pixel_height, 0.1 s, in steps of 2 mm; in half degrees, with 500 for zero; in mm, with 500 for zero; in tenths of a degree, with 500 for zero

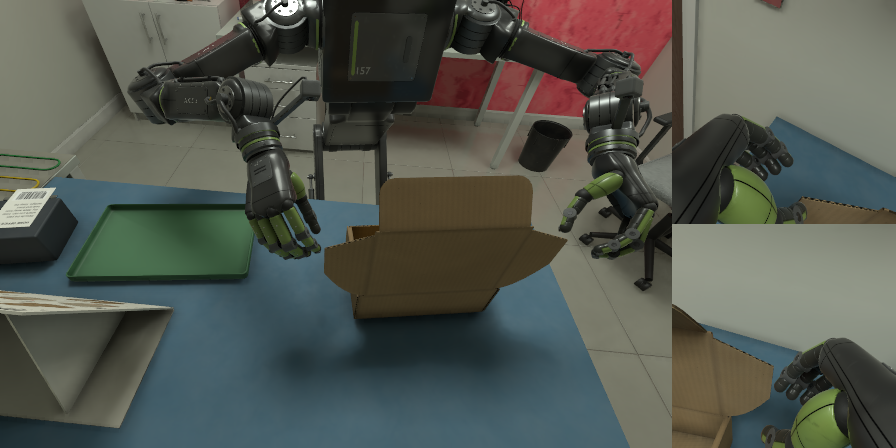R -20 380 329, 51 84 -20, -7 -19 -98, 34, tips 14 23 125, 21 71 126, 4 71 125, -13 72 122, -27 73 109. L 380 354 321, -67 58 -46, -57 0 82, 36, tips 15 -22 124, 21 -73 125, 4 -73 125, -13 -73 121, -28 -75 109. Base. Camera 1367, 3 73 68, 100 -4 0

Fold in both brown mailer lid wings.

R309240500505519473502t500499500i500501500m500501500r500501500l500502500 L584235506500500500501t500500500i500501500m500501500r500500500l500500500
